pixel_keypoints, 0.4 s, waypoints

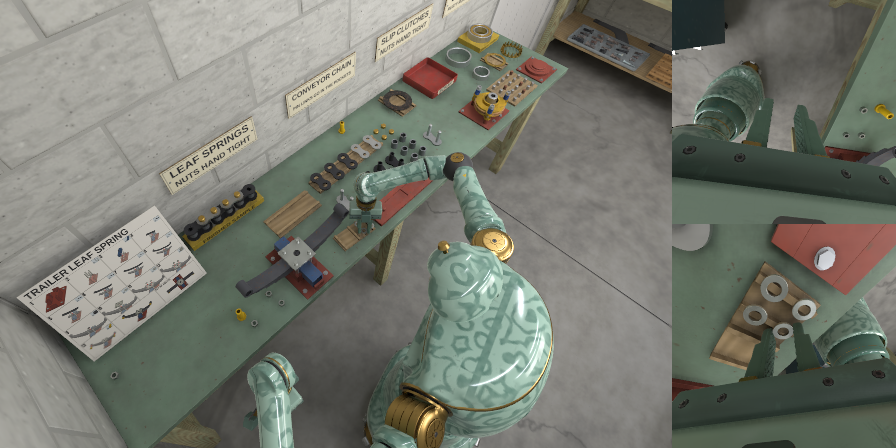R 103 20 1450, 0 72 70, 100 1 -1, 23. L -126 409 950, 0 53 85, -68 -62 38, 27. Base. Camera 1268, 0 -53 -85

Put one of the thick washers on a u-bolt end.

R531469492526507492532506492 L441739500 B500500500
